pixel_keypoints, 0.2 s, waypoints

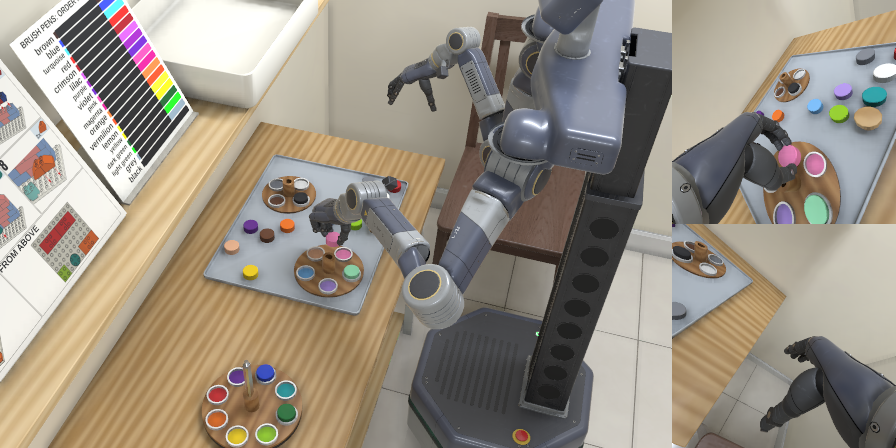R 207 -327 2116, 0 72 69, -95 -22 22, 96, tips 15 -12 123, 21 106 124, 4 106 125, -13 107 122, -28 104 102. L -5 27 1804, -1 71 70, 67 52 -53, 27, tips 15 -26 124, 24 -68 125, 7 -69 125, -10 -42 56, -22 -42 51. Base. Camera 1357, 0 -72 -70

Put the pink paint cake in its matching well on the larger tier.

R578263500595325500554314500 L507467511511529512502518508t501489498i500505499m500506498r500501501l500500500 B500500500
